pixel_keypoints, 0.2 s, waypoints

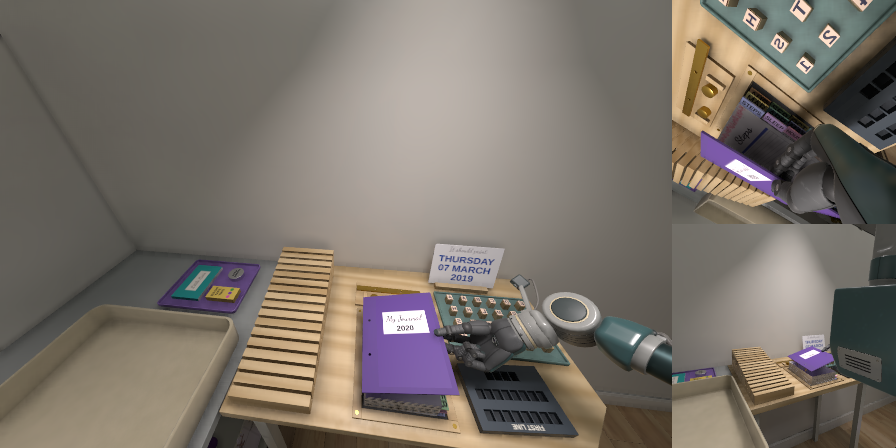R 223 239 482, -99 -3 14, 5 84 53, 0, tips 15 39 124, 24 52 126, 6 53 124, -10 42 56, -22 42 51. Base. Camera 580, 0 -84 -55

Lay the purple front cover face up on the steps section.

R660682524602669523600677522t503521490i497489495m499491495r500500501l501500500 B500500500
